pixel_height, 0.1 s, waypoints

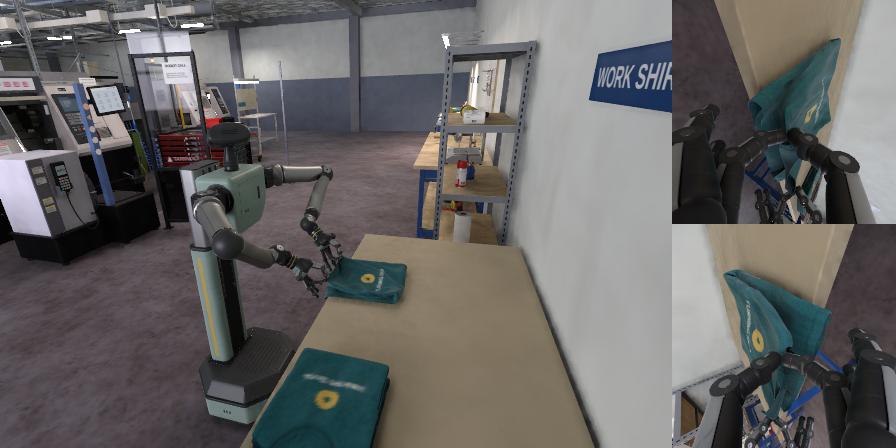R -73 768 1323, 83 55 3, -55 83 -2, 0, tips 0 -12 144, 23 78 145, 0 4 142, -23 78 145. L -10 768 1524, 65 56 -52, 45 -83 -33, 0, tips 0 13 143, 23 -78 145, 0 -4 141, -23 -78 145. Base. Camera 822, -1 36 93, 100 3 0

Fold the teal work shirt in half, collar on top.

R323281041499496484500t500526484i500500500m500467477r500500500 L337259040490504487500t500473485i500500500m500532478r500500500 B501500500
